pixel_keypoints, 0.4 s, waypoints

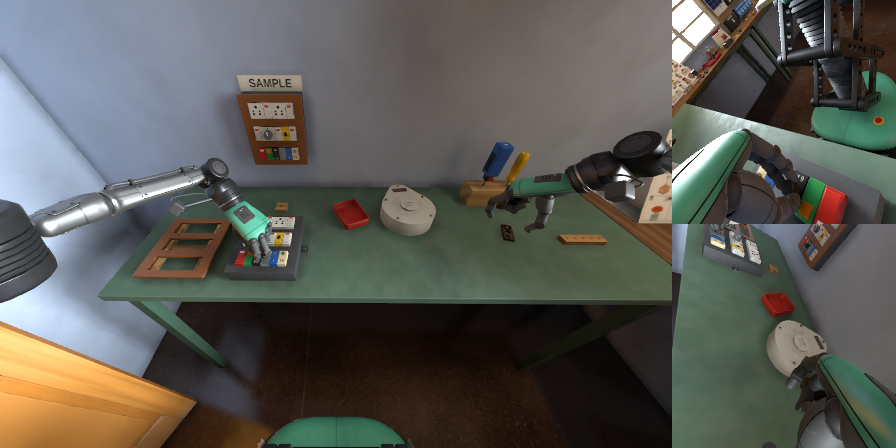R 416 -6 539, 1 74 68, -77 -42 48, 43, tips 15 7 119, 15 86 119, 6 44 74, -10 40 66, -22 39 59. L -211 76 595, 1 72 69, -80 -41 44, 10, tips 16 -33 125, 24 -58 125, 7 -58 125, -10 -42 56, -22 -41 51. Base. Head 0 38. Camera 538, 0 -72 -70

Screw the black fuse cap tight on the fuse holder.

R700430500684502504658488497i500500500m500500500r500500500l500500500 L407492498421537499419546497t501484495i498508497m500506497r500500500l500500500 B500500500
